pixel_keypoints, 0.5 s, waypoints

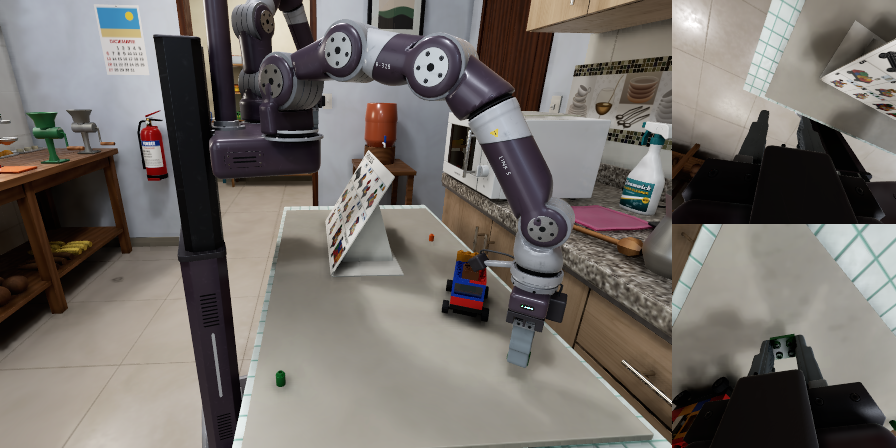R 302 208 588, 0 94 34, -56 28 -78, 31. L -88 -353 1320, -1 94 34, 33 33 -89, 40. Base. Camera 1262, 1 -94 -34

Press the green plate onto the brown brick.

R659468643650552627648566642 L475305501478357501473355501 B500500500
